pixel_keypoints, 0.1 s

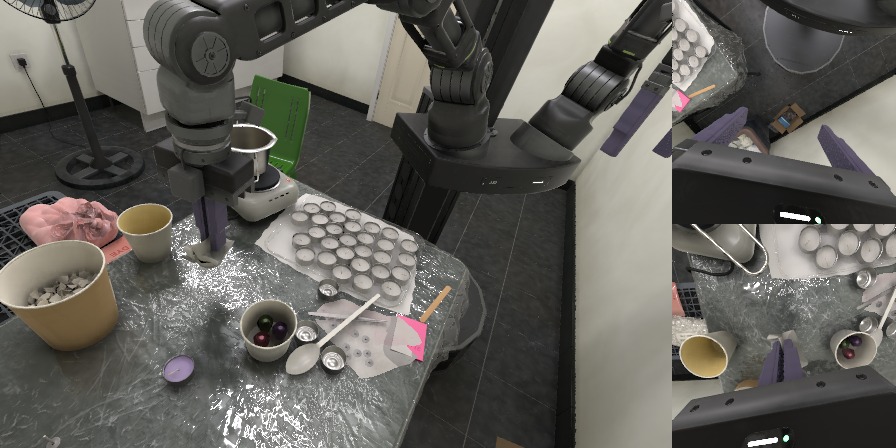R -180 22 488, -15 75 64, 92 34 -18, 4. L 487 -123 530, -15 75 64, 96 -4 28, 110. Camera 460, 15 -75 -64

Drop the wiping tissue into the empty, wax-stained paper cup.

R365409502367511500379519501 L860267500828386500771383500
